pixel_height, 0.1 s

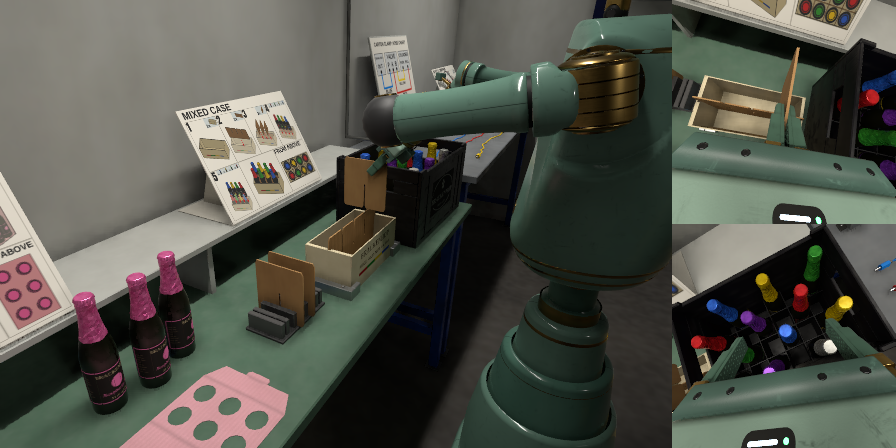R 290 300 1400, -42 79 44, 72 0 70, 110. L 100 348 1115, -56 76 32, 49 0 87, 2. Base. Camera 610, 0 41 91, 100 -1 0

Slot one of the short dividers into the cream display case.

R427127310 L373171257499500500501 B500500500
